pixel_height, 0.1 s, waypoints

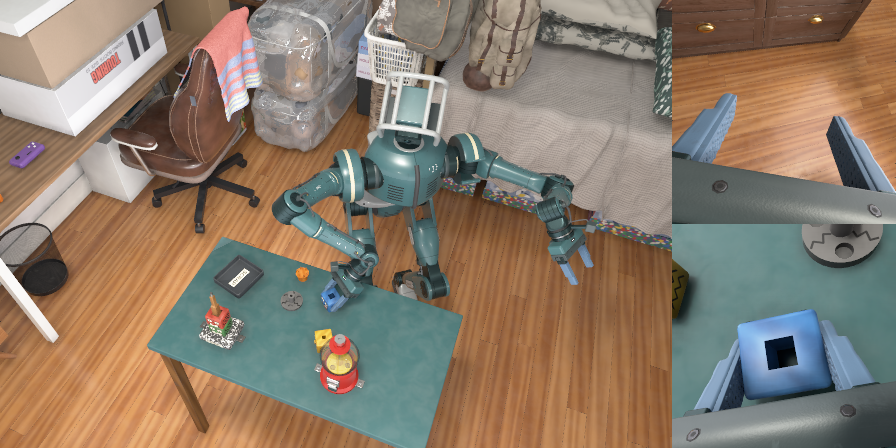R -13 1529 992, -58 75 -31, -49 -2 87, 56. L 707 1274 927, 50 70 -51, -71 -1 -71, 78. Base. Camera 1553, 0 76 66, 100 0 0

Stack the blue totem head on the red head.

R328295057500499500489 L580271278 B500500501
